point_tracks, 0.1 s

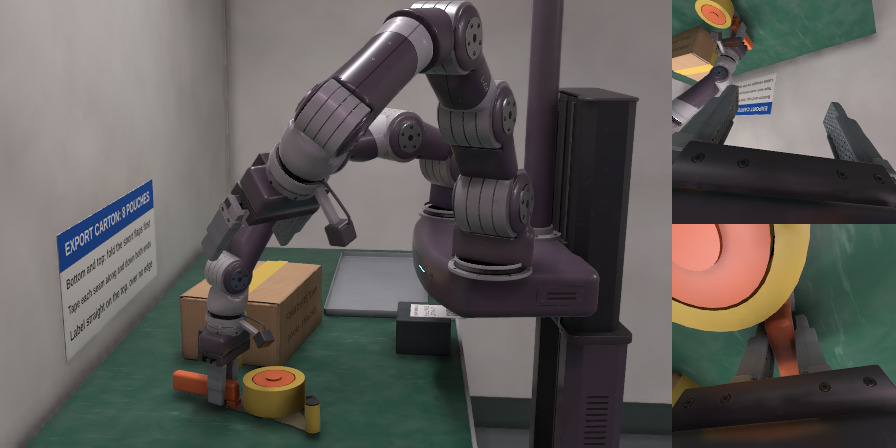R -201 298 1494, -9 96 26, -42 20 -88, 26. L -106 18 1032, -46 57 68, -75 16 -64, 94. Base. Camera 658, 0 -97 -23
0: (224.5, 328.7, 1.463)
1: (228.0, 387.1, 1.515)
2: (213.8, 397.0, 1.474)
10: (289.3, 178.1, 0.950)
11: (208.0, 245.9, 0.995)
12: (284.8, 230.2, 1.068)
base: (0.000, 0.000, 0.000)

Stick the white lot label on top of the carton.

0: (224.0, 329.2, 1.463)
1: (224.2, 390.4, 1.503)
2: (218.1, 394.7, 1.485)
10: (289.3, 178.1, 0.950)
11: (208.0, 245.9, 0.995)
12: (284.9, 230.2, 1.068)
base: (0.000, 0.000, 0.001)
